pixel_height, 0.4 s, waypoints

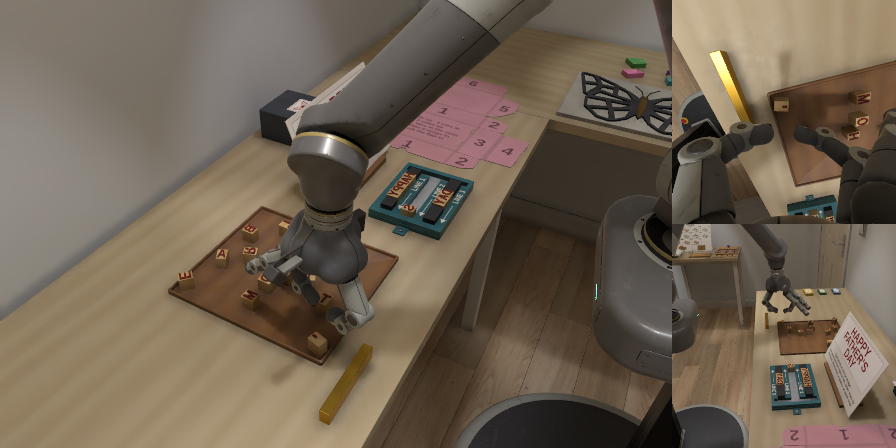R -17 617 570, -5 100 4, -69 -6 72, 23, tips 0 -25 157, 30 125 157, 0 22 160, -30 124 157. Camera 697, 0 63 78, 100 0 0

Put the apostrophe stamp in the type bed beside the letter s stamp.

R316336034500502499501t500501500i500500500m500500501r500500500
